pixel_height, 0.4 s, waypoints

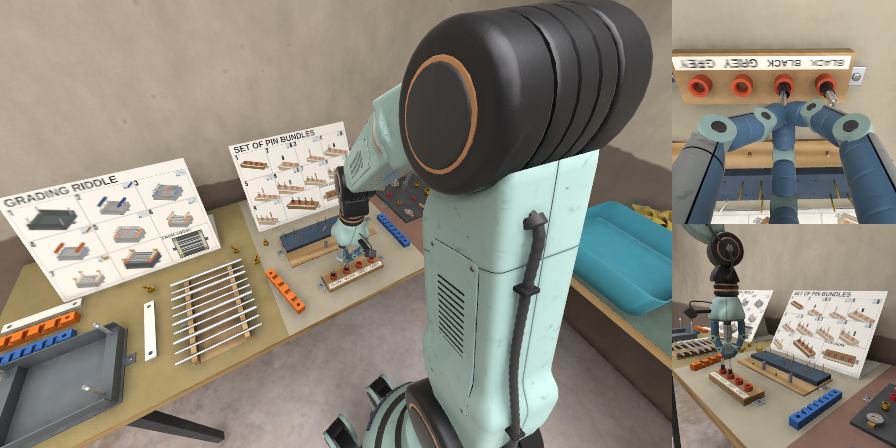R 33 545 416, -2 100 0, -100 -2 4, 0, tips 0 -6 146, 7 4 146, -7 4 146. Base. Camera 638, 0 71 71, 100 0 0

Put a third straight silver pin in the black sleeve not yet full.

R347259078501500500500t500505498i493496496m507496496 B500499500
